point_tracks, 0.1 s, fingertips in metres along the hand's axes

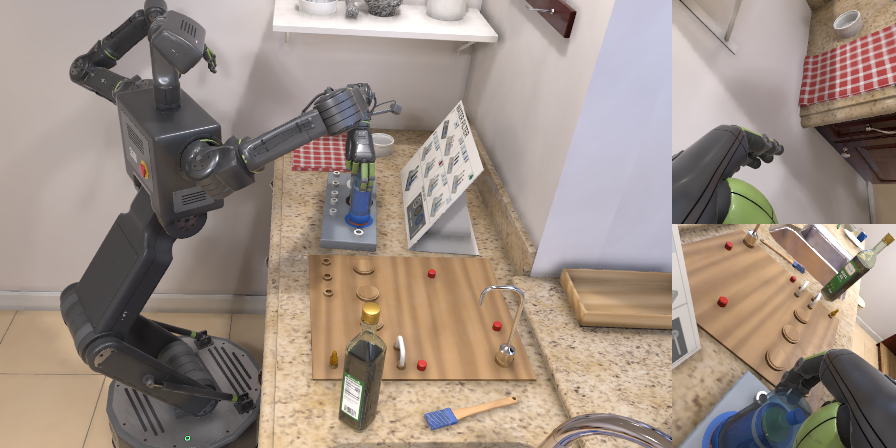R 73 -116 1695, -7 82 57, 13 57 -81, 53, tips 13 12 125, 24 81 126, 6 81 126, -10 43 56, -22 42 51. L -439 -476 1992, -6 82 57, -83 27 -48, 96, tips 15 12 123, 21 -106 124, 4 -106 125, -13 -107 122, -28 -104 102. Base. Camera 1022, 7 -82 -57
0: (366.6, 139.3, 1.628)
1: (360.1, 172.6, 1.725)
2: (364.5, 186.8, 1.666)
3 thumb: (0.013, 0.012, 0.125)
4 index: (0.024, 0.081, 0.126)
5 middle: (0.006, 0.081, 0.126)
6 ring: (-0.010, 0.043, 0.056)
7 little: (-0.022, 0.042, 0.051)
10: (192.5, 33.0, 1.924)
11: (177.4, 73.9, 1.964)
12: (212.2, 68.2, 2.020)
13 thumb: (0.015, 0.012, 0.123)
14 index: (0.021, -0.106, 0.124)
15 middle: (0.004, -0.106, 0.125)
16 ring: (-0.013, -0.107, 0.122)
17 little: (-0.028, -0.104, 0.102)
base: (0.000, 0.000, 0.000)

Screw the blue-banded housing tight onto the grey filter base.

0: (366.6, 138.5, 1.627)
1: (359.1, 171.4, 1.727)
2: (365.5, 186.6, 1.663)
3 thumb: (0.013, 0.008, 0.125)
4 index: (0.024, 0.085, 0.126)
5 middle: (0.005, 0.085, 0.126)
6 ring: (-0.010, 0.042, 0.056)
7 little: (-0.021, 0.041, 0.051)
10: (192.5, 33.1, 1.924)
11: (177.4, 73.9, 1.964)
12: (212.2, 68.2, 2.020)
